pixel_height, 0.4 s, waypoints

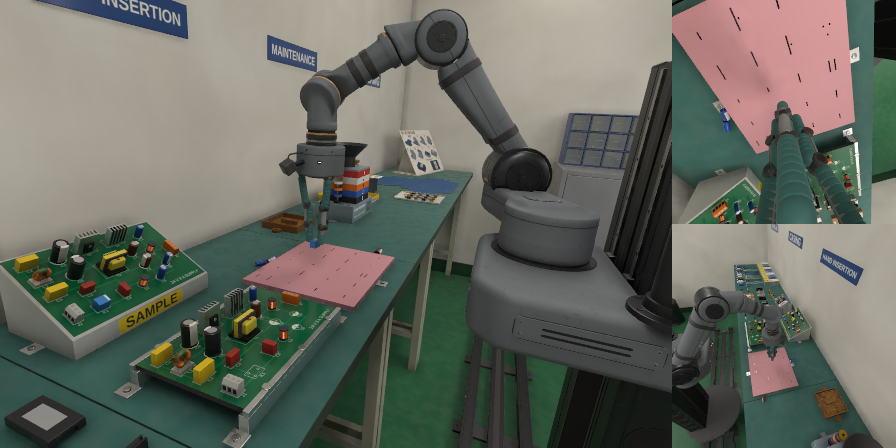R -28 264 795, 0 100 0, 100 0 -2, 18. Base. Camera 353, 1 28 96, 100 -5 0

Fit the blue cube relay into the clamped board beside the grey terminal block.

R298262089499494499497 B500500500
